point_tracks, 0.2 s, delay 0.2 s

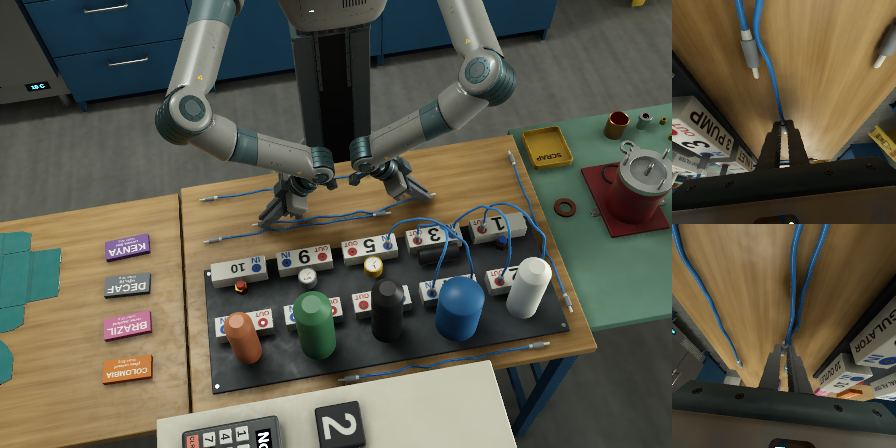R -186 -9 1787, -56 50 66, 13 84 -53, 12. L 232 -79 1817, 63 34 70, -22 -79 57, 12. Base. Camera 2326, -5 -54 -84
0: (287.6, 195.3, 1.708)
1: (263.5, 214.4, 1.795)
2: (264.5, 224.7, 1.779)
10: (396.7, 175.9, 1.733)
11: (420.4, 188.8, 1.827)
12: (423.9, 197.9, 1.808)
base: (0.000, 0.000, 0.000)

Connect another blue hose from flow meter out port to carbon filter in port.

0: (287.8, 200.4, 1.619)
1: (274.2, 219.2, 1.723)
2: (274.2, 226.3, 1.714)
10: (399.4, 160.2, 1.720)
11: (414.7, 183.9, 1.815)
12: (418.1, 188.6, 1.801)
